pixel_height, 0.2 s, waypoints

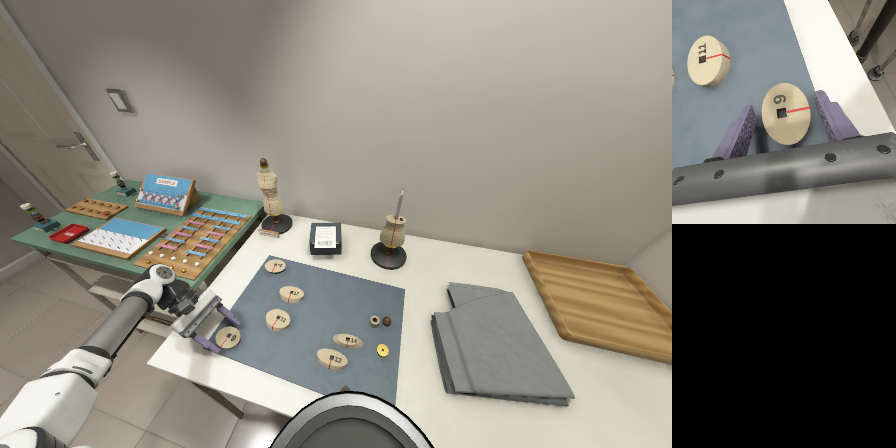R -298 620 270, 65 71 -27, -39 0 -92, 67. Base. Head 9 40. Camera 651, 0 65 76, 100 0 0

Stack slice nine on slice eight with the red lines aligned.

R226335024500500500500 B500500500
